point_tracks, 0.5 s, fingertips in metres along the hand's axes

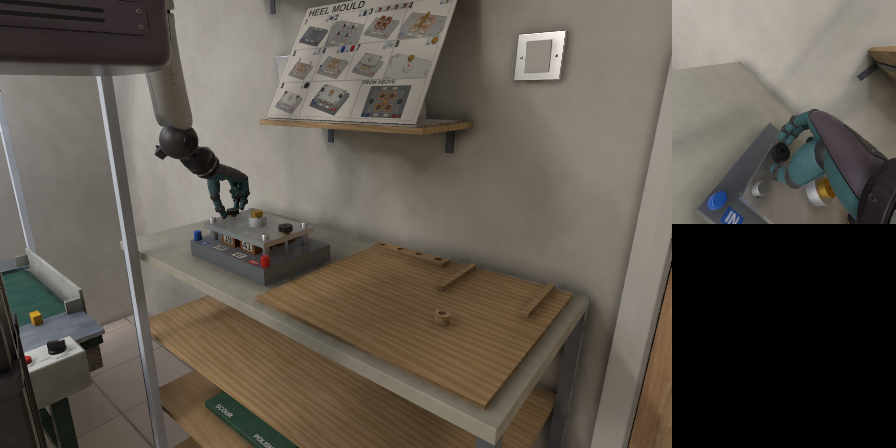R -261 -38 1068, 10 89 44, 49 -43 76, 39, tips 15 20 124, 24 73 125, 6 74 126, -10 41 65, -22 39 59. Base. Camera 380, -1 -96 -29
0: (219.9, 161.7, 1.015)
1: (222.3, 212.4, 1.046)
2: (238.2, 203.0, 1.090)
3 thumb: (0.015, 0.020, 0.124)
4 index: (0.024, 0.073, 0.125)
5 middle: (0.006, 0.074, 0.126)
6 ring: (-0.010, 0.041, 0.065)
7 little: (-0.022, 0.039, 0.059)
base: (0.000, 0.000, 0.000)

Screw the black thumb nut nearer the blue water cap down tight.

0: (227.8, 161.9, 1.013)
1: (231.7, 212.9, 1.042)
2: (230.2, 203.0, 1.092)
6 ring: (-0.010, 0.040, 0.066)
7 little: (-0.021, 0.040, 0.059)
